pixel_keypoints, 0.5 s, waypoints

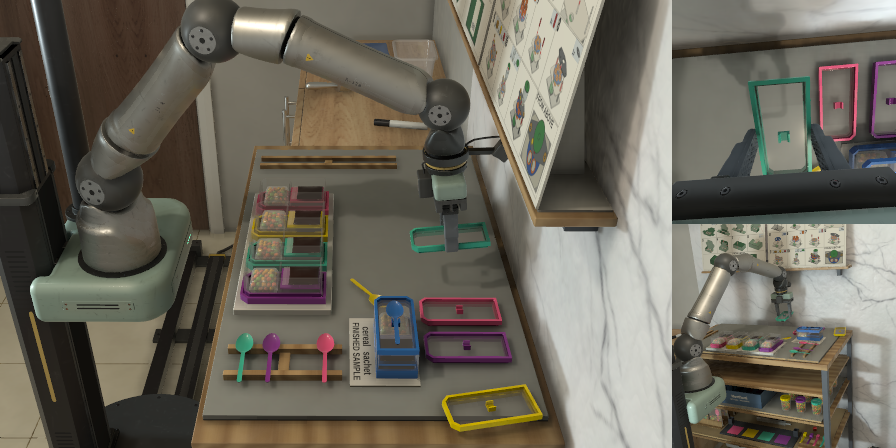R 182 14 1271, 11 84 53, 0 53 -85, 58. Base. Camera 799, 0 -85 -53

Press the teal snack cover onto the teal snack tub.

R491392525492474520492504529
